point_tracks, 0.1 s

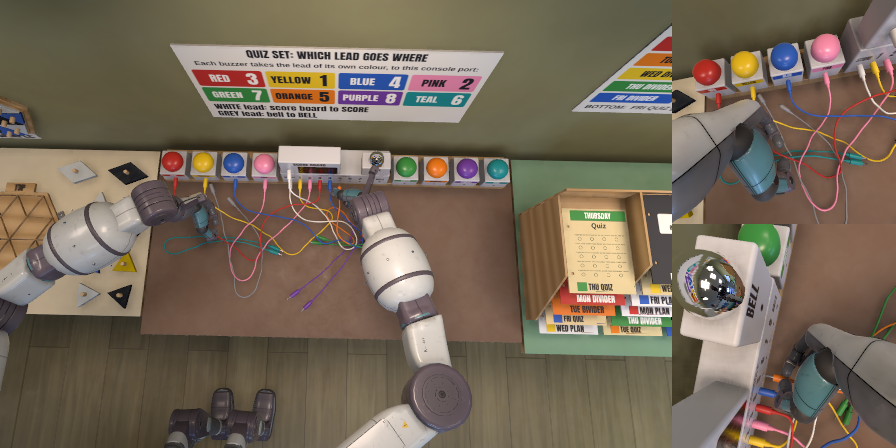R 7 -90 1233, -70 -29 66, 61 25 76, 0, tips 25 43 133, 28 68 136, 9 56 78. L -344 16 1164, 33 66 67, 19 65 -74, 10, tips 24 -37 133, 26 -80 135, 9 -54 93. Base. Camera 1236, 1 -22 -98
0: (367.1, 203.7, 1.154)
1: (335.5, 192.3, 1.225)
2: (339.5, 194.3, 1.240)
3: (0.025, 0.043, 0.133)
4: (0.028, 0.068, 0.136)
5: (0.009, 0.056, 0.078)
10: (190.9, 199.2, 1.083)
11: (214.6, 232.3, 1.153)
12: (214.9, 225.3, 1.175)
13: (0.024, -0.037, 0.133)
14: (0.026, -0.080, 0.135)
15: (0.009, -0.054, 0.093)
base: (0.000, 0.000, 0.000)

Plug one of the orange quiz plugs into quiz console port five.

0: (367.2, 202.1, 1.155)
1: (335.5, 190.8, 1.226)
2: (339.5, 192.8, 1.242)
3: (0.025, 0.048, 0.131)
4: (0.028, 0.064, 0.133)
10: (191.1, 199.4, 1.083)
11: (214.7, 232.5, 1.153)
12: (215.0, 225.5, 1.175)
13: (0.024, -0.036, 0.133)
14: (0.026, -0.081, 0.135)
